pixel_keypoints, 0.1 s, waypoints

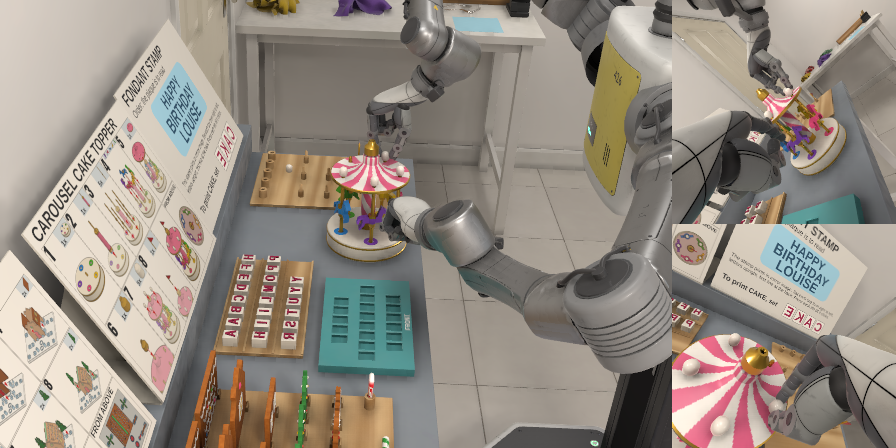R 96 -140 1587, -3 86 52, -93 -22 31, 3, tips 16 36 134, 17 64 137, 7 48 73, -11 44 65. L 104 39 1415, -31 58 75, 24 82 -52, 0, tips 27 -85 102, 31 -119 131, 5 -44 70, -10 -41 63. Base. Camera 1768, 3 -86 -51

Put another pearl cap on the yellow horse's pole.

R553302500555391499542387500t500498500i500501500m500500500r500500499 L587471500t500500500i500500500m500500500r500501500 B499500500
